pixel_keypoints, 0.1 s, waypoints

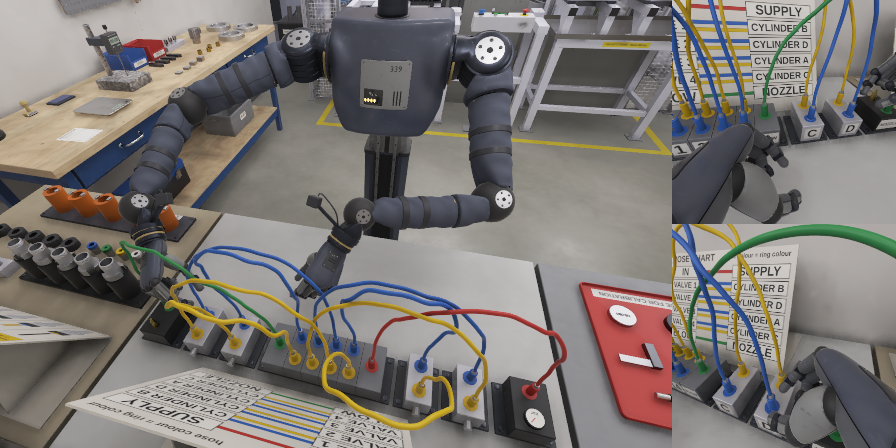R -305 149 683, 67 64 38, -18 64 -75, 14, tips 15 27 124, 15 67 126, 7 43 71, -10 41 63, -22 39 58. L -91 142 743, -59 51 63, 17 -69 71, 17, tips 15 -24 124, 15 -69 125, 6 -44 74, -10 -40 66, -21 -39 60. Base. Camera 674, -4 -72 -70

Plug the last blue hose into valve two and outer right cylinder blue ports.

R329501590378541586370560582t500497500i500503500m500500503r500500502l500500502 L498523557472548553468569548t500500500i500500500m500501499r500500499l500499500 B500500500
